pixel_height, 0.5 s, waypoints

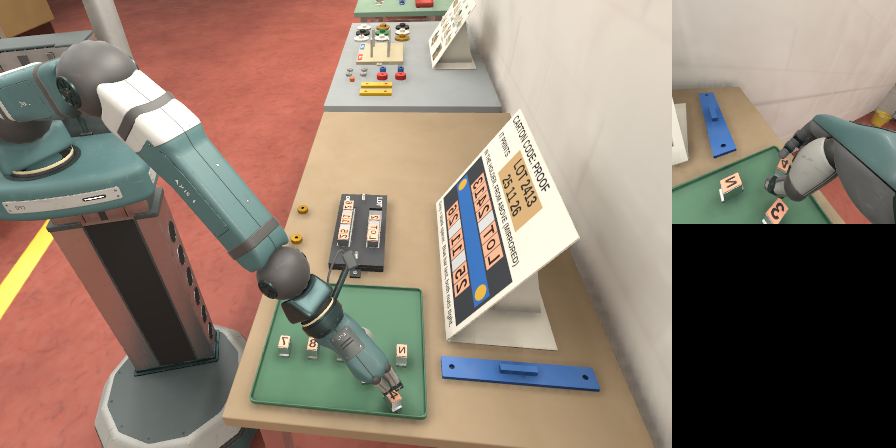R 51 609 371, 40 89 21, 46 0 -89, 19, tips 15 23 124, 15 70 126, 7 44 74. Base. Camera 671, -3 63 77, 100 5 0

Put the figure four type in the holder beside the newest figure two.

R386376061500502499500t500499500i500500500m500500500 B500500500
